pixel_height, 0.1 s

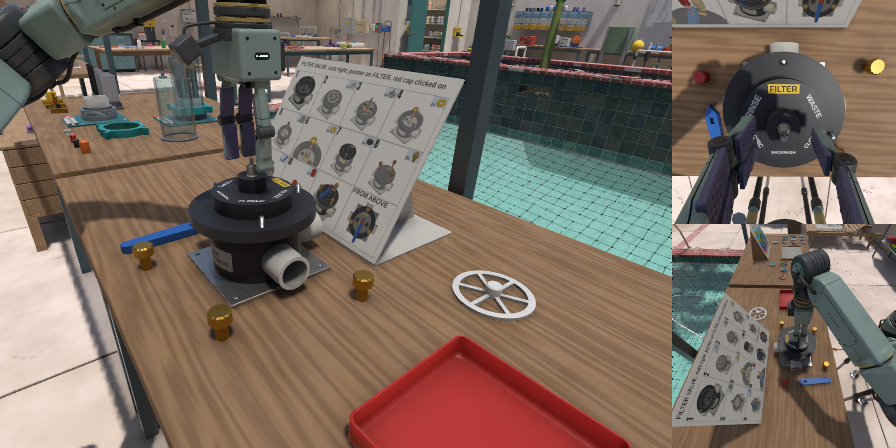R -108 155 518, 0 100 1, 62 1 -79, 56. Camera 331, 1 45 89, 100 -3 0

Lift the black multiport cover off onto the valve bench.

R250150176500500500500
